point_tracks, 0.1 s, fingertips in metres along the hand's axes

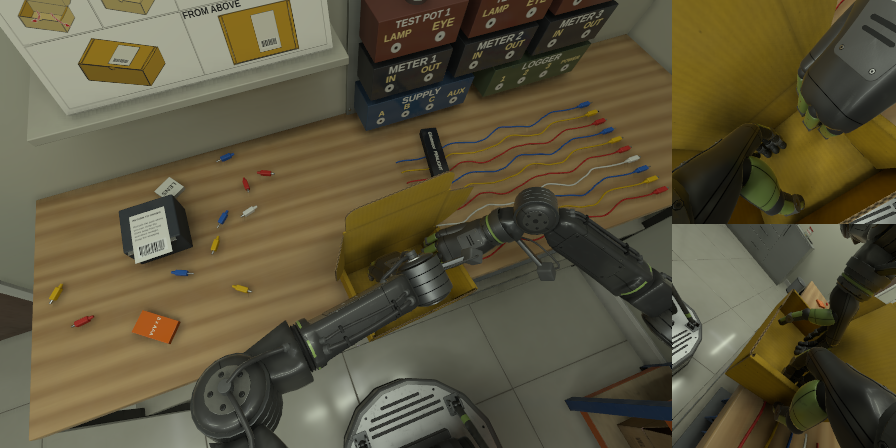R 235 83 746, -7 30 95, -93 33 -17, 22, tips 12 28 122, 21 65 124, 4 65 123, -13 67 121, -28 70 110. L 132 138 717, 13 67 73, 35 66 -67, 70, tips 14 -4 125, 21 -89 125, 4 -90 125, -12 -90 121, -27 -91 109. Base. Camera 1539, -1 -43 -90
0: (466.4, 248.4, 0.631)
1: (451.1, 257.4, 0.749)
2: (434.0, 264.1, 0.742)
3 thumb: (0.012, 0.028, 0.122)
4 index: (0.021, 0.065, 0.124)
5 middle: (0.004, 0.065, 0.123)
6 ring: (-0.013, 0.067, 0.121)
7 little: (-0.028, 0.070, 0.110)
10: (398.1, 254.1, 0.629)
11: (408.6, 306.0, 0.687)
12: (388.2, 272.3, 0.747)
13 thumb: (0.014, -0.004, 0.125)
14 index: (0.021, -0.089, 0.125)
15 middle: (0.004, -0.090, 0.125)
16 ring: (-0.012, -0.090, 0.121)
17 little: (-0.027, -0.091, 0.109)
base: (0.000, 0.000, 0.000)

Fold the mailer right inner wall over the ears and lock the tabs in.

0: (463.6, 249.6, 0.633)
1: (447.8, 259.9, 0.750)
2: (436.9, 264.3, 0.746)
3 thumb: (0.016, 0.054, 0.114)
4 index: (0.021, 0.055, 0.122)
5 middle: (0.004, 0.060, 0.122)
6 ring: (-0.013, 0.065, 0.121)
7 little: (-0.028, 0.066, 0.110)
10: (398.1, 256.1, 0.635)
11: (409.0, 308.7, 0.690)
12: (389.0, 275.5, 0.752)
14 index: (0.023, -0.090, 0.125)
17 little: (-0.028, -0.092, 0.109)
